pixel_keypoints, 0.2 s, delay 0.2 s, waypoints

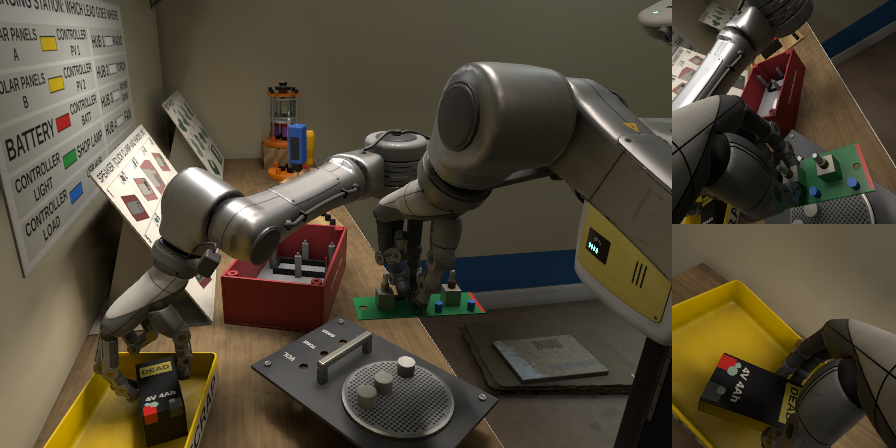R -229 197 608, 15 93 32, -95 23 -21, 47, tips 13 19 134, 26 80 136, 6 83 136, -11 47 60. L 89 72 530, -2 93 36, 40 34 -85, 8, tips 17 -38 133, 26 -65 135, 6 -60 134, -11 -46 60. Base. Camera 1271, 2 -93 -36

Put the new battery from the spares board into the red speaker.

R293606502353716503287744498t499493500i500508500m500509500r500497509 L588440500583601507573589493t493483494i497516494m500500500r500500500 B500500500
